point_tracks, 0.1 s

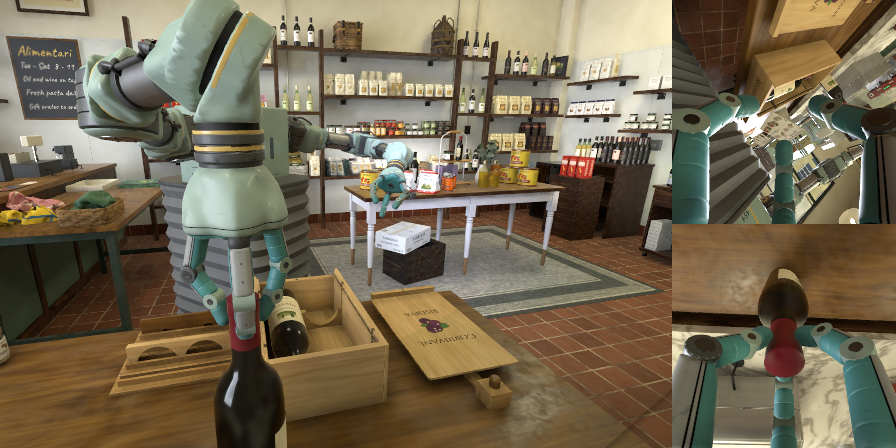R -92 90 353, 0 96 27, 98 6 -21, 23, tips 0 -20 146, 17 10 147, -16 9 146. L 146 -54 1062, -29 75 -59, 87 -6 -50, 50, tips 0 33 147, 28 -17 146, -28 -16 147. Base. Camera 1282, 0 -96 -27
0: (233.2, 195.2, 0.320)
1: (223.6, 311.2, 0.358)
2: (262.9, 315.9, 0.349)
3: (0.000, -0.020, 0.146)
4: (0.017, 0.010, 0.147)
5: (-0.016, 0.009, 0.146)
10: (391.6, 177.9, 1.133)
11: (394.8, 204.1, 1.045)
12: (373.1, 206.0, 1.079)
13: (0.000, 0.033, 0.147)
14: (0.028, -0.017, 0.146)
15: (-0.028, -0.016, 0.147)
base: (0.000, 0.000, 0.000)

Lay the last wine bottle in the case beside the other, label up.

0: (233.4, 193.9, 0.321)
1: (230.2, 310.7, 0.356)
2: (256.3, 313.8, 0.351)
3: (0.000, -0.005, 0.138)
4: (-0.003, -0.003, 0.134)
5: (0.002, 0.000, 0.134)
10: (391.5, 177.9, 1.133)
11: (394.7, 204.0, 1.045)
12: (372.9, 206.0, 1.079)
